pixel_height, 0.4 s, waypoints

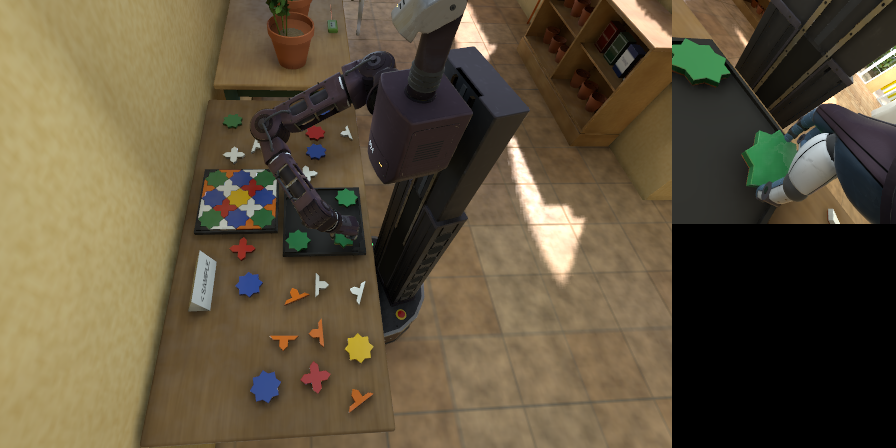R 83 922 540, 0 100 0, 95 0 33, 38, tips 13 4 105, 12 72 105, 5 38 52, -8 36 47, -18 35 43. Base. Camera 979, 5 85 53, 100 -6 0

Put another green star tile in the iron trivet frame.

R349234048500487500486t501522498i502480498m500499501r500499501l500500500 B500500500
